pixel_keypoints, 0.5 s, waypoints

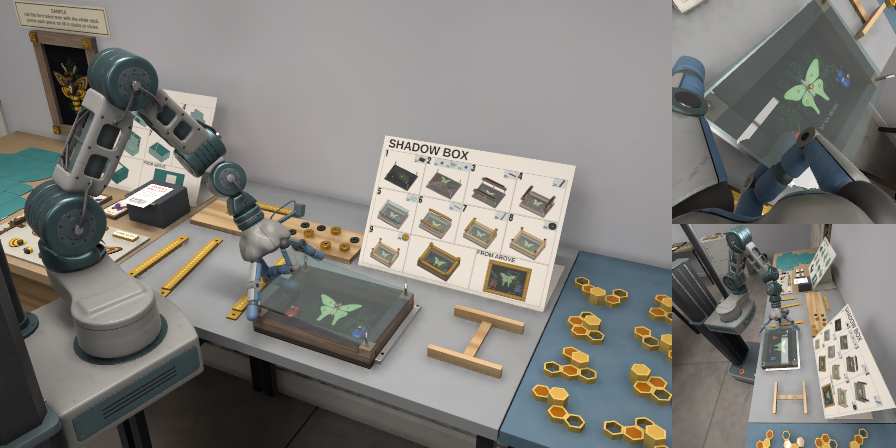R -89 134 1412, 50 85 18, -48 44 -76, 160, tips 0 -120 140, -23 0 98, 0 128 134, 7 0 143. Base. Camera 846, -4 -87 -48

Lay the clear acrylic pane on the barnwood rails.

R428522499478565500433632500t500490491i500500500m500494505r509500492 B500500500
